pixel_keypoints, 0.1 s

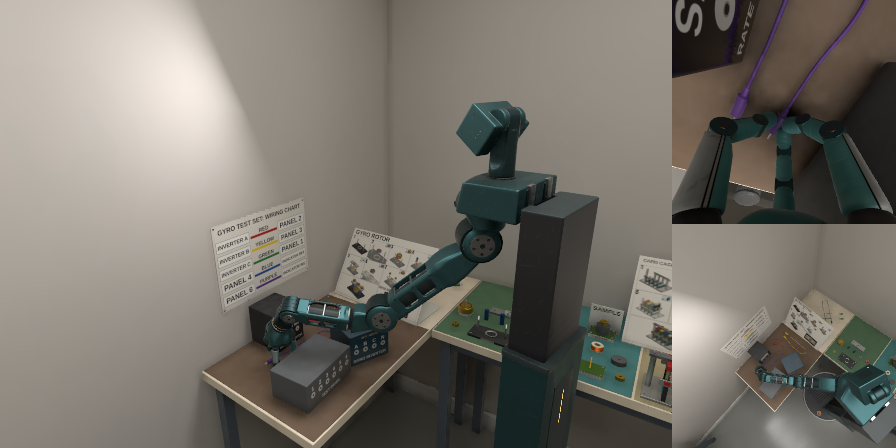R -174 458 1355, 4 95 32, 73 19 -66, 4, tips 0 -18 151, 6 3 148, -6 3 148. Base. Camera 867, -4 -95 -31

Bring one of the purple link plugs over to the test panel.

R443662501441705506450714495t500530481i472484473m529483472
